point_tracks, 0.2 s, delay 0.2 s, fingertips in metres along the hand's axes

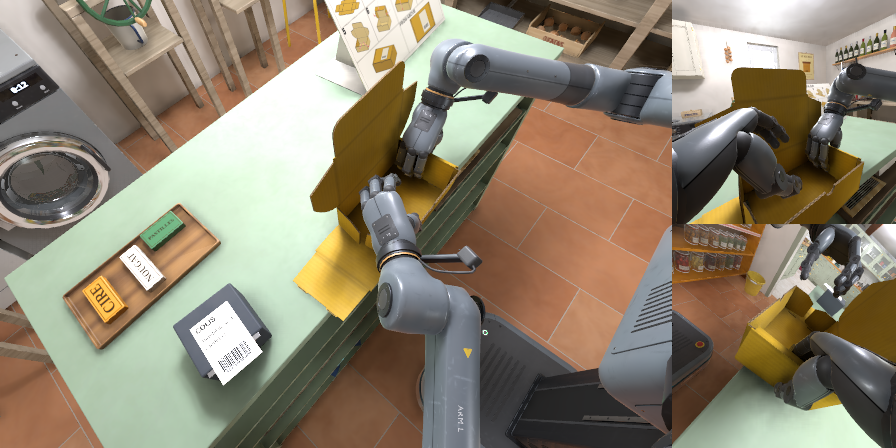R 194 -133 766, 10 48 87, -60 73 -34, 11, tips 17 38 122, 25 66 124, 6 66 124, -14 65 121. L 119 -39 597, 37 -24 90, 56 83 -1, 54, tips 17 -12 124, 27 -82 125, 6 -84 124, -16 -84 121. Base. Camera 646, -8 -48 -87
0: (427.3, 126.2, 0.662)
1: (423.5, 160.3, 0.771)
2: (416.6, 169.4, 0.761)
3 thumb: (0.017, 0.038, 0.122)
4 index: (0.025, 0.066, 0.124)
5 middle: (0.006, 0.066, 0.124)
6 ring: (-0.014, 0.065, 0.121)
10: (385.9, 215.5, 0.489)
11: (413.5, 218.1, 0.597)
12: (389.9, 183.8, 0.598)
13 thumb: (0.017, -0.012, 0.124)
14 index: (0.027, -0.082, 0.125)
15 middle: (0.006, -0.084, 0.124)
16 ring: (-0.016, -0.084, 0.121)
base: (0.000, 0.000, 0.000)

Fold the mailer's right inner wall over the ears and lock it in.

0: (427.3, 126.2, 0.662)
1: (422.3, 161.8, 0.769)
2: (417.8, 167.7, 0.763)
3 thumb: (0.018, 0.055, 0.116)
4 index: (0.025, 0.055, 0.121)
5 middle: (0.006, 0.059, 0.121)
6 ring: (-0.015, 0.061, 0.119)
10: (406.2, 192.3, 0.484)
11: (416.7, 207.3, 0.599)
12: (398.8, 177.5, 0.602)
13 thumb: (0.017, -0.016, 0.124)
14 index: (0.026, -0.074, 0.125)
15 middle: (0.006, -0.076, 0.124)
16 ring: (-0.016, -0.076, 0.121)
